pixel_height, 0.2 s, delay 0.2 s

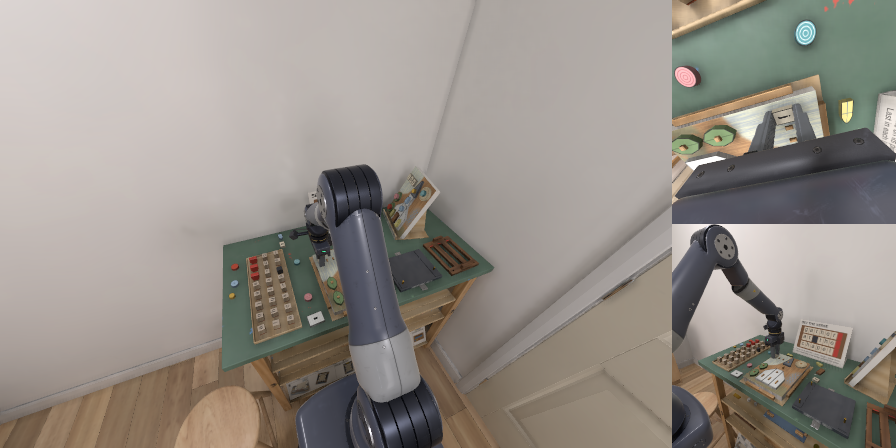R -59 660 556, 1 100 0, -35 0 94, 27. Base. Camera 702, 0 65 76, 100 0 0

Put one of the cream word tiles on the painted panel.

R320260033500500500473 B500500500
